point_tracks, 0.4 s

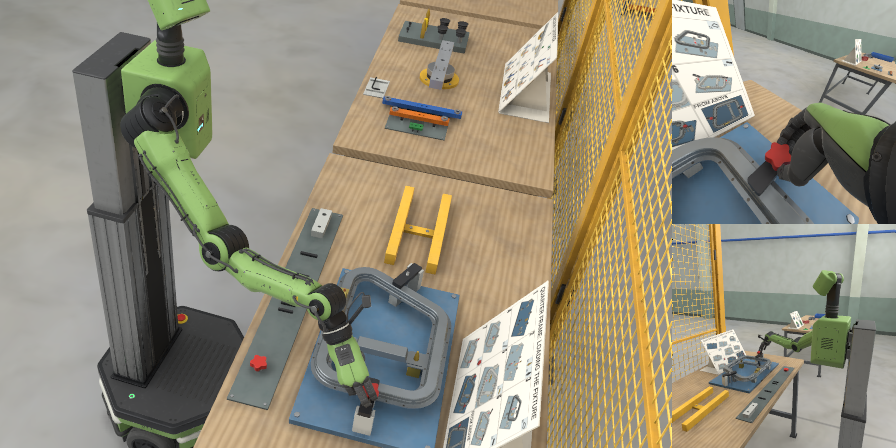R 70 363 1627, 31 70 65, 16 63 -76, 26, tips 7 27 123, 24 67 125, 7 69 126, -10 43 56. Base. Camera 1403, 8 -77 -63
0: (350.8, 356.8, 1.549)
1: (364.8, 380.1, 1.645)
2: (368.9, 396.9, 1.610)
3: (0.007, 0.027, 0.123)
4: (0.024, 0.067, 0.125)
5: (0.007, 0.069, 0.126)
6: (-0.010, 0.043, 0.056)
base: (0.000, 0.000, 0.000)

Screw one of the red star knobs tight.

0: (343.7, 356.8, 1.557)
1: (366.7, 382.8, 1.639)
2: (367.9, 392.2, 1.620)
3: (0.018, 0.057, 0.112)
4: (0.021, 0.054, 0.120)
5: (0.006, 0.050, 0.118)
